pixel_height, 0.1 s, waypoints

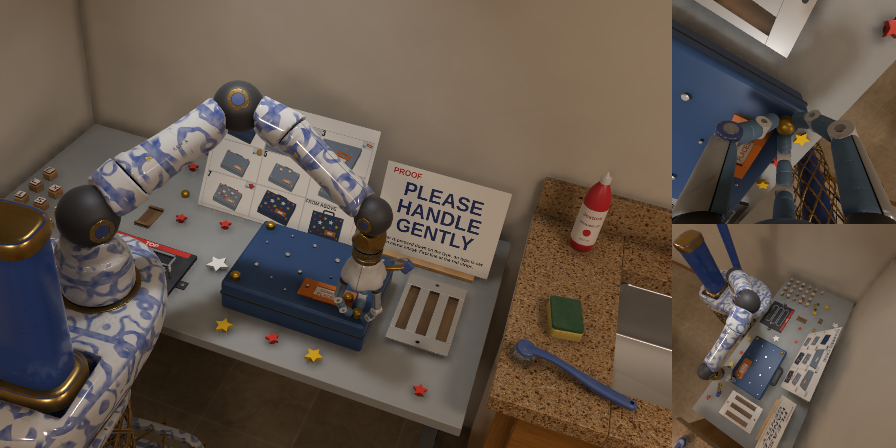R 145 1114 1091, -1 100 1, -34 0 -94, 18, tips 0 -15 147, 16 9 146, -15 9 147. Base. Camera 1215, 6 63 77, 100 -9 0

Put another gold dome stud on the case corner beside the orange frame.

R357309099499500501485t500502500i497498499m504497498 B500500500
